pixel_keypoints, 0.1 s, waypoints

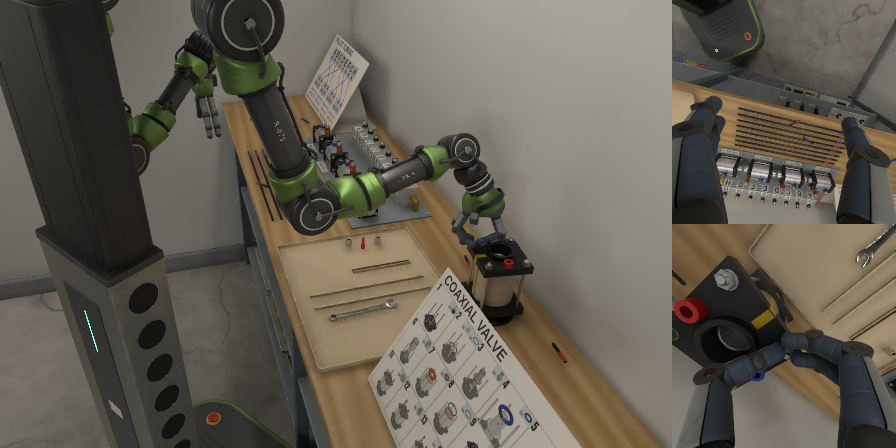R 319 48 1295, -1 84 55, -93 -21 30, 0, tips 0 -7 130, 12 6 131, -12 14 131. L -365 -286 1599, -1 83 55, -44 -50 75, 126, tips 0 75 145, 12 -74 147, -12 -74 147. Base. Camera 1780, 1 -83 -55

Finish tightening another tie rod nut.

R646463500642531500633529500t500502498i500500499m500495499 L365286500364334500379362500 B500500500
